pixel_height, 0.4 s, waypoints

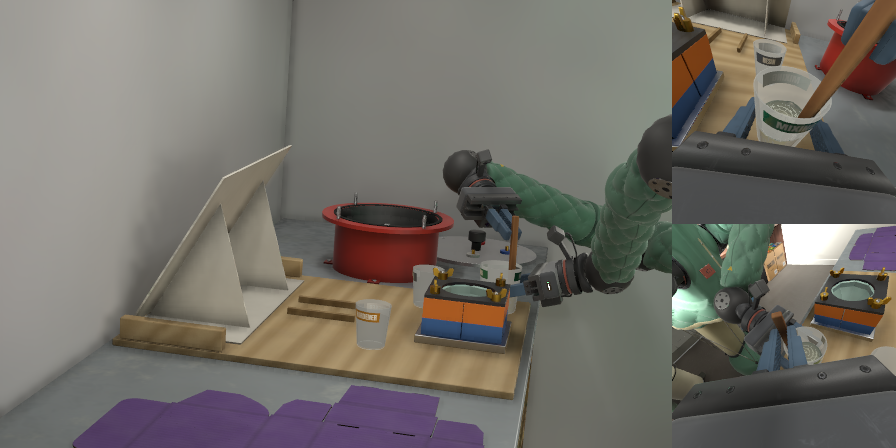R 352 422 2024, 35 38 -86, -93 -1 -38, 11. L 331 524 1993, -89 32 31, 33 1 94, 68. Base. Camera 576, 1 21 98, 100 -7 0

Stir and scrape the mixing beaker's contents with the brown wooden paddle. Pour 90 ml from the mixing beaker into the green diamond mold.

R496236152499500499489 L495289051500500499496 B500500500
